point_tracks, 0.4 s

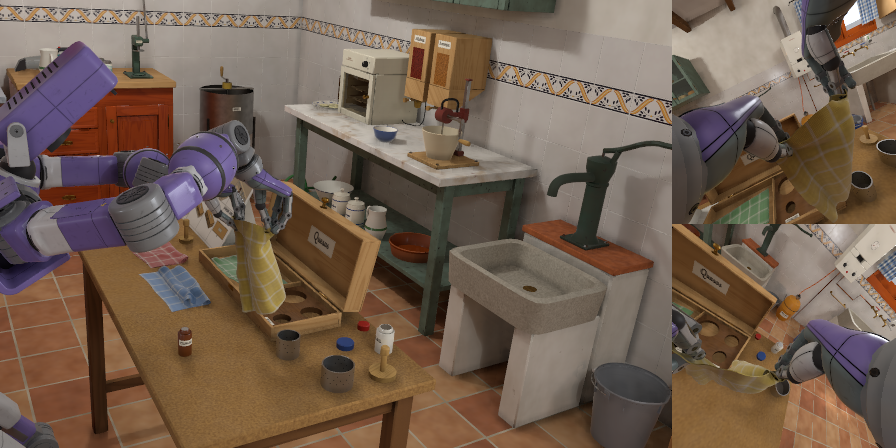R -142 4 1500, -6 95 30, 89 -9 44, 0, tips 15 44 124, 21 53 126, 4 49 125, -13 47 122. L -228 -1 1596, 46 82 35, -81 55 -22, 0, tips 15 -40 125, 21 -49 125, 6 -47 125, -13 -47 122. Base. Camera 877, 8 -93 -35
0: (271.3, 171.1, 1.464)
1: (265.5, 225.1, 1.496)
2: (274.1, 224.2, 1.505)
3: (0.015, 0.044, 0.124)
4: (0.021, 0.053, 0.126)
5: (0.004, 0.049, 0.125)
6: (-0.013, 0.047, 0.122)
10: (209.7, 179.1, 1.554)
11: (233.3, 224.8, 1.594)
12: (240.5, 220.0, 1.598)
13: (0.015, -0.040, 0.125)
14: (0.021, -0.049, 0.125)
15: (0.006, -0.047, 0.125)
16: (-0.013, -0.047, 0.122)
base: (0.000, 0.000, 0.000)

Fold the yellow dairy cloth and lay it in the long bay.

0: (268.0, 177.2, 1.463)
1: (260.4, 229.2, 1.504)
2: (268.9, 228.3, 1.514)
3: (0.019, 0.075, 0.107)
4: (0.019, 0.031, 0.117)
5: (0.005, 0.040, 0.120)
10: (212.4, 170.6, 1.543)
11: (231.1, 216.7, 1.595)
12: (238.8, 212.9, 1.597)
13: (0.019, -0.074, 0.107)
14: (0.019, -0.029, 0.115)
15: (0.005, -0.037, 0.120)
